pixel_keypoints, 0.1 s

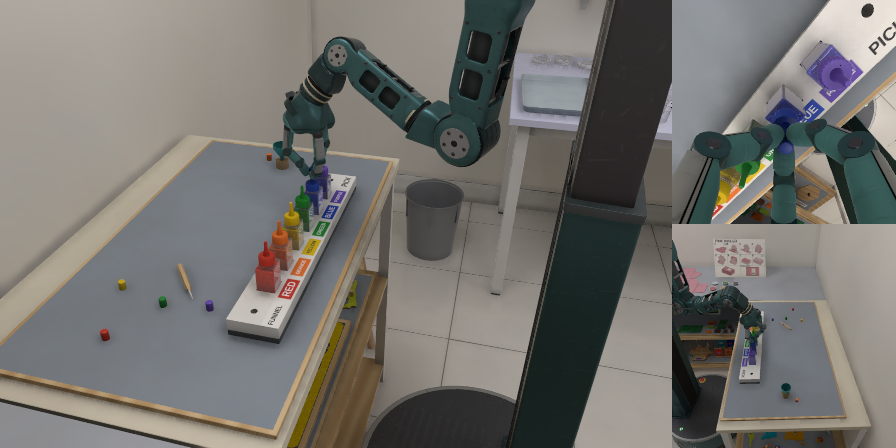R -50 -110 1230, 1 84 54, 100 4 -8, 5, tips 0 -9 151, 10 6 151, -11 6 152. Base. Camera 706, -1 -84 -54

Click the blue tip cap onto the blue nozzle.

R472333498464416499484417498t500523485i470484477m531483476 B500500500
